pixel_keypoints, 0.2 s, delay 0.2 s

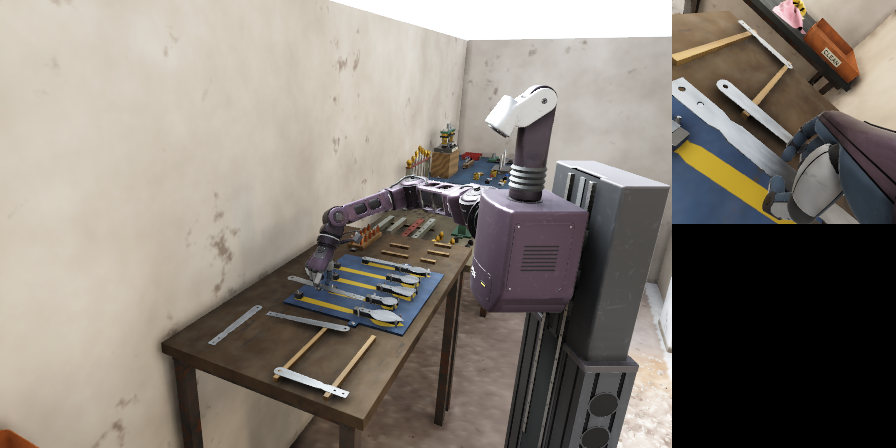R -35 180 1263, 3 94 33, -50 30 -81, 10, tips 15 22 91, 15 53 92, 6 38 53, -9 36 47, -18 35 43. Base. Camera 1462, 1 -95 -32

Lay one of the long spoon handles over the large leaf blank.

R493545505495602501493607508t499505497i501493497r500500500l501499501
